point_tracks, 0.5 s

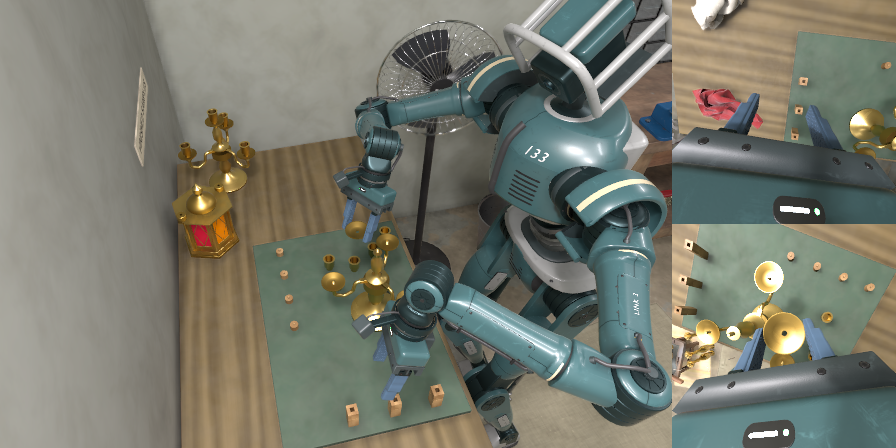R 47 13 1162, -22 85 48, -72 -48 50, 52. L 82 251 880, -26 77 58, -12 -62 77, 66. Base. Camera 1081, -3 -70 -72
0: (370.2, 180.9, 1.104)
1: (368.6, 236.8, 1.144)
2: (344.5, 221.1, 1.180)
10: (407.7, 325.7, 0.810)
11: (378.8, 351.7, 0.913)
12: (388.5, 395.0, 0.847)
base: (0.000, 0.000, 0.000)

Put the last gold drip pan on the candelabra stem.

0: (382.5, 173.7, 1.076)
1: (381.3, 230.9, 1.116)
2: (356.7, 216.5, 1.150)
10: (407.6, 325.7, 0.810)
11: (378.8, 351.7, 0.913)
12: (388.5, 395.0, 0.847)
